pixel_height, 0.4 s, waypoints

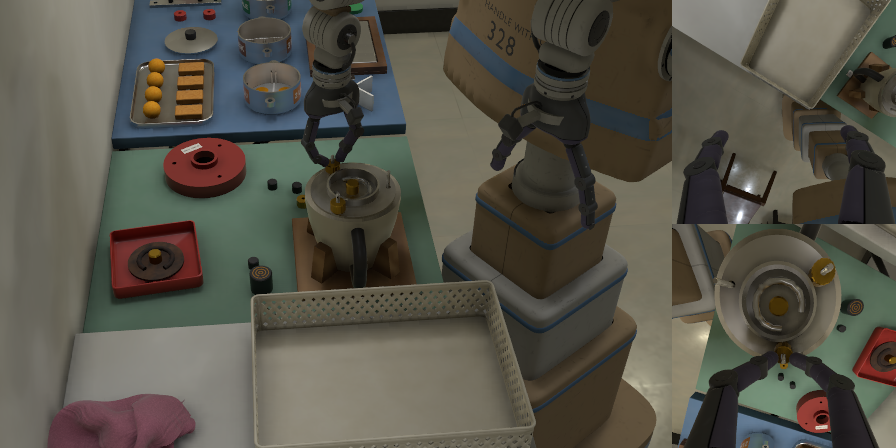R -8 917 1245, 0 100 -1, -90 0 -44, 12, tips 0 -15 146, 0 14 146. L 256 721 912, 0 100 0, -63 0 78, 126, tips 0 75 146, 0 -74 147. Base. Camera 1103, 0 65 76, 100 0 0

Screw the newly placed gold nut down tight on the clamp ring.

R331158181500598499492t500505498i500493498 L541188381 B500500500
